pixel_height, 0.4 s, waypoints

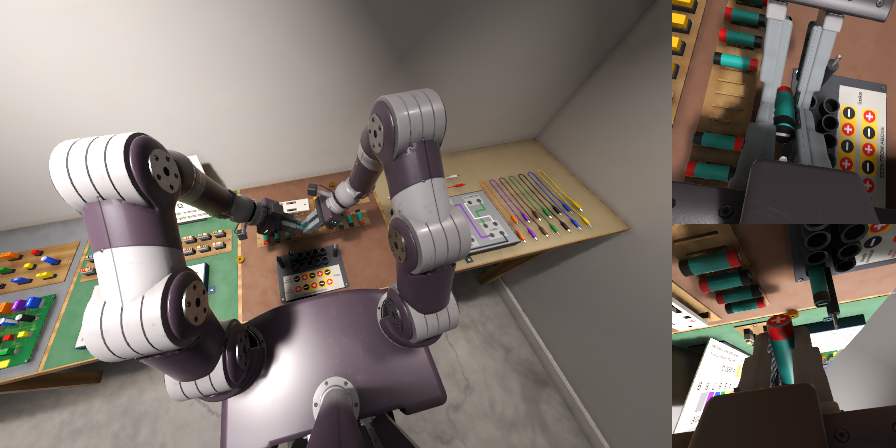R -89 607 362, -69 71 -16, 23 0 -97, 17. L -119 587 355, 69 71 15, 23 -1 -97, 17. Base. Camera 738, 0 85 52, 100 0 0

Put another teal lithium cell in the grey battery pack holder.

R307226132500500500513 L296225152500500500496 B500500500
